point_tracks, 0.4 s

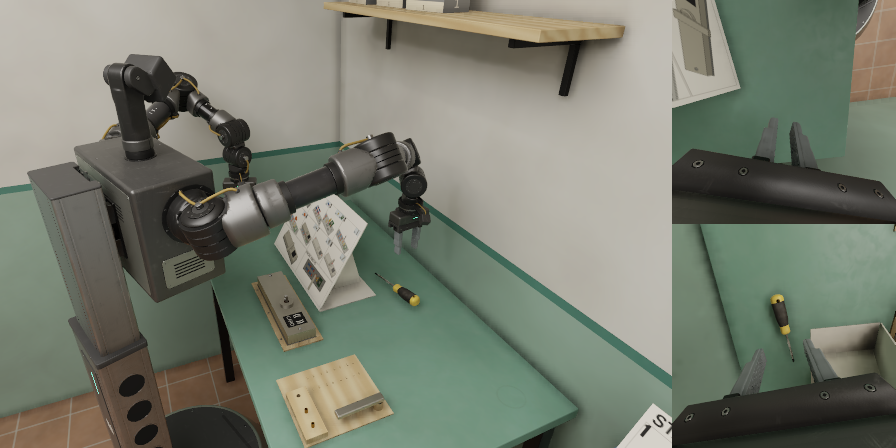R 205 67 1335, -1 88 48, -84 25 -48, 52. L -329 -46 1613, -1 88 48, -100 2 -5, 18. Base. Camera 874, 1 -88 -48
0: (408.9, 209.2, 1.277)
1: (414.5, 242.5, 1.352)
2: (395.5, 249.2, 1.317)
10: (238.7, 178.7, 1.555)
11: (236.4, 210.2, 1.612)
12: (247.3, 210.0, 1.614)
base: (0.000, 0.000, 0.000)

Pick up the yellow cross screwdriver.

0: (406.6, 231.9, 1.311)
1: (412.4, 262.9, 1.386)
2: (394.0, 270.3, 1.351)
10: (238.6, 178.8, 1.555)
11: (236.3, 210.2, 1.612)
12: (247.2, 210.0, 1.614)
